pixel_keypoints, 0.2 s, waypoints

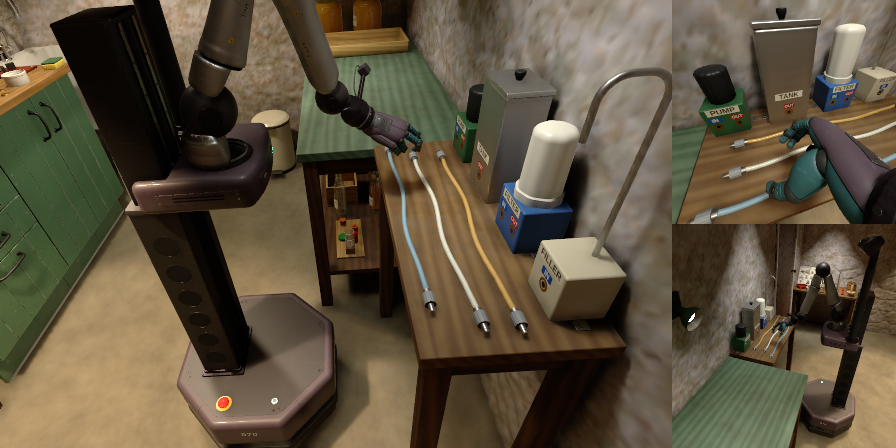R 171 -212 1028, 38 27 89, 85 28 -45, 60, tips 15 9 124, 23 84 125, 6 85 125, -10 40 66, -22 39 60. Base. Camera 1402, -7 -78 -62

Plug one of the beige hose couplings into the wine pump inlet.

R570347519566378514591380524t500505500i500494500m500493500r499500500l500500499 B500500500
